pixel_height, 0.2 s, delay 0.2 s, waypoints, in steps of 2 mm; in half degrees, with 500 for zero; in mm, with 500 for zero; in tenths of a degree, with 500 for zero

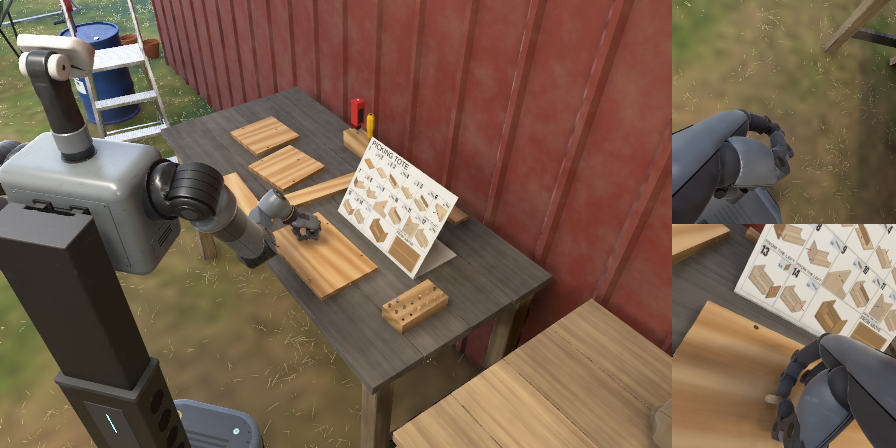R -110 1238 1350, 1 100 0, 97 -1 25, 0, tips 17 36 107, 24 53 109, 6 45 65, -13 42 58. L -699 1167 1292, 84 54 4, 51 -78 -36, 0, tips 35 -78 94, 29 -109 121, 6 -41 65, -13 -37 60. Base. Camera 2048, -1 66 76, 100 1 0

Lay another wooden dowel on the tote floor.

R308241399500500500501t501504498i500495497m500500500r500499501 L124236441500500500500t500500500i500500500m500500501r500500500 B500500500
